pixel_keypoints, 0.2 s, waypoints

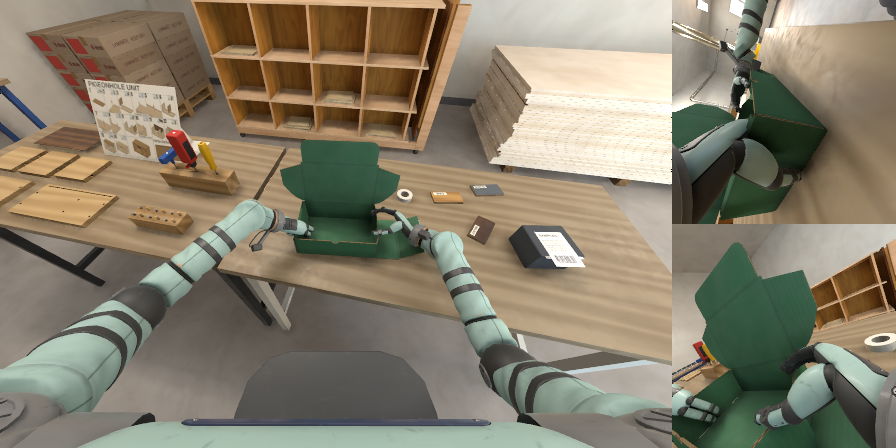R 119 -3 688, -96 13 24, 2 -84 55, 59, tips 15 5 105, 18 75 105, 8 77 105. L -110 34 733, 7 27 96, -100 3 7, 12, tips 12 -26 105, 17 -50 104, 4 -52 104. Base. Head 0 49. Camera 610, 0 -63 -78

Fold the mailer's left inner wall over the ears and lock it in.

R577490509537512511535485505t498500499i500500500m496498500 L455507520463518518469519518t501487497i500501500m500501500 B500500500
